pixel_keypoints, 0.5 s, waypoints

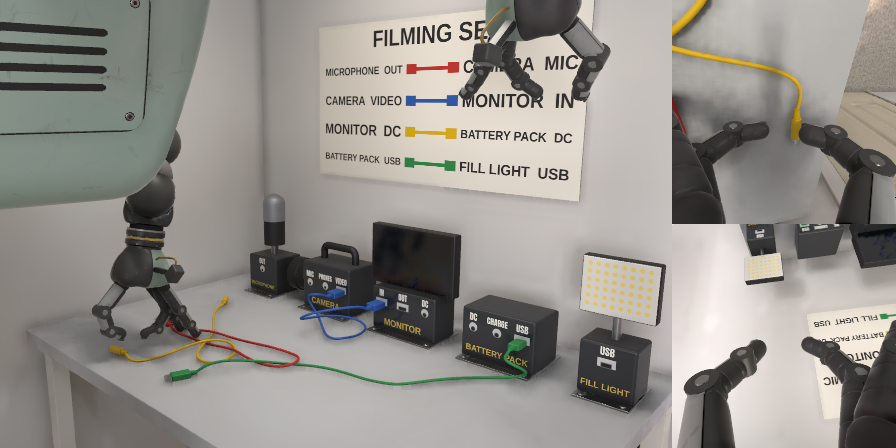R 243 -152 690, 45 61 65, -72 -18 67, 34, tips 0 -27 145, 23 100 132, 0 25 147, -23 103 129. L -322 182 987, -12 99 0, -66 -9 -74, 26, tips 0 23 129, 23 -103 129, 0 -21 131, -23 -103 129. Base. Camera 395, 0 -98 -20

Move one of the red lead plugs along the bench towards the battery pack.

R689158501743295498692293502t500499500i500504496m500500500r500500499 L286555512265667515288665511t500500500i500500500m500501500r500500500 B499501500
